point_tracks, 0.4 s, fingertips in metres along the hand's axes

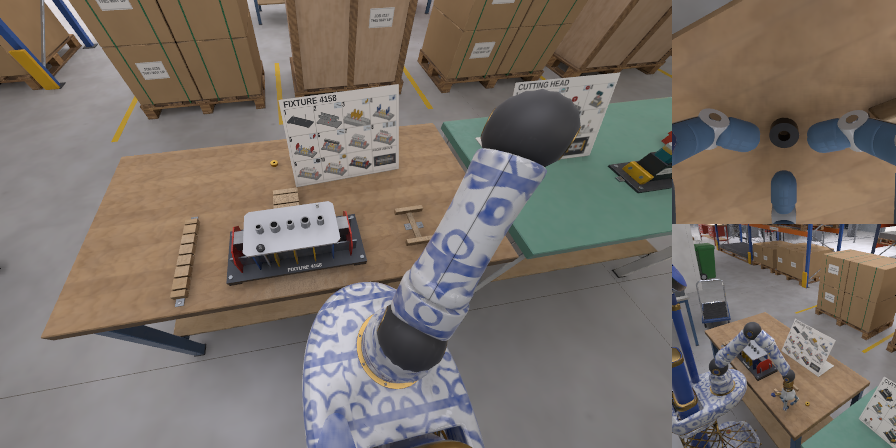R 394 45 801, 0 56 83, -71 -59 39, 35, tips 0 -26 133, 22 13 132, -22 12 133. Base. Camera 714, 0 -55 -83
0: (472.9, 215.3, 0.701)
1: (463.5, 241.9, 0.790)
2: (448.3, 231.7, 0.812)
3 thumb: (0.000, -0.026, 0.133)
4 index: (0.022, 0.013, 0.132)
5 middle: (-0.022, 0.012, 0.133)
base: (0.000, 0.000, 0.000)

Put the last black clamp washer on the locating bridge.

0: (471.1, 217.4, 0.710)
1: (461.9, 243.4, 0.799)
2: (447.0, 233.3, 0.821)
3 thumb: (0.000, -0.026, 0.132)
4 index: (0.021, 0.012, 0.132)
5 middle: (-0.022, 0.012, 0.132)
